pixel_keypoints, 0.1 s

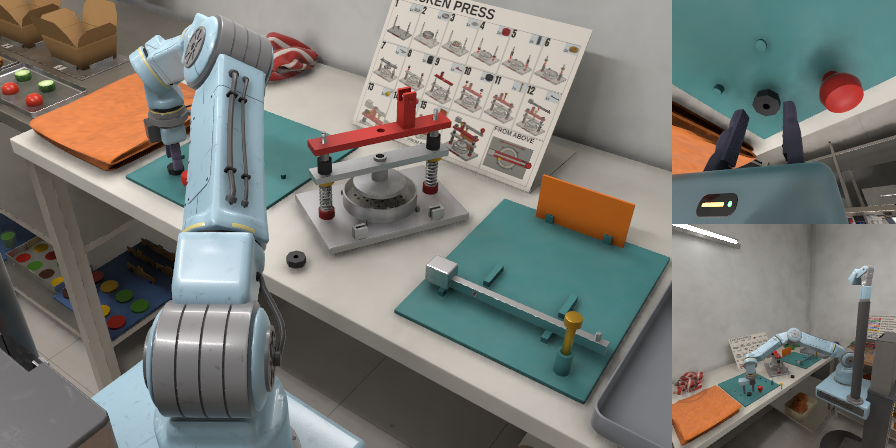R -297 -115 1330, 2 80 60, 43 53 -73, 42. Base. Camera 1580, -2 -81 -59

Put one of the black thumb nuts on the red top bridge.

R332329507338403507347426507 B500500500
